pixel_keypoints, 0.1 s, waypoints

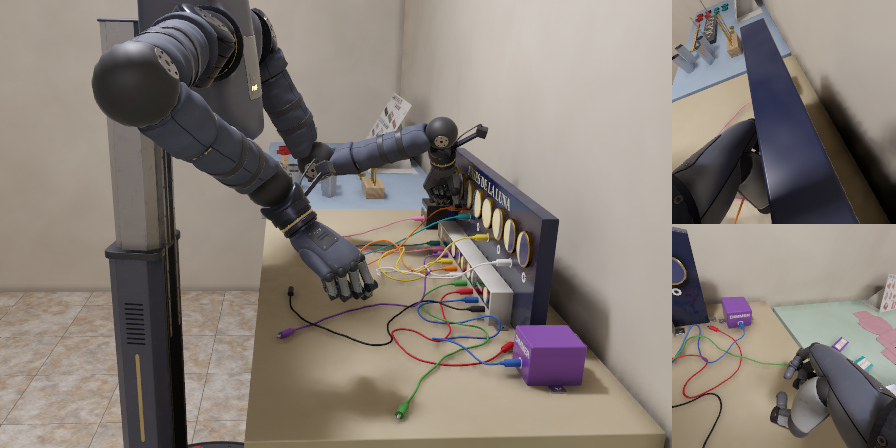R 25 114 1069, 22 83 52, 72 22 -66, 10, tips 18 29 106, 18 65 108, 6 43 74, -10 40 66, -21 39 59. L 295 -31 1654, 30 95 9, 17 4 -98, 0, tips 15 -36 105, 19 -57 110, 6 -45 63, -10 -43 56, -22 -42 51. Base. Camera 558, 2 -96 -30

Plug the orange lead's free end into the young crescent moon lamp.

R500514516511602514522609517t500500500i500500500m500500500r500500499l500500500 L605411500621481501618481501t500500499i500500499m500500501r500501500l501501500 B500500500
